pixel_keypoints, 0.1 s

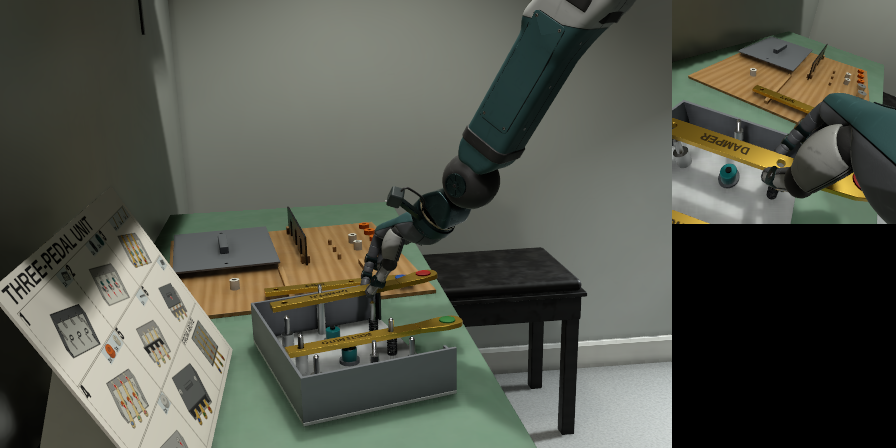R 50 92 1131, -43 89 13, -24 -25 94, 8, tips 16 30 124, 15 61 125, 7 45 63. Base. Camera 1261, -4 -96 -27

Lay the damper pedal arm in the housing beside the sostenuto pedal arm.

R567484500534594504530587497t502519494i503481493m500500500 B500500500
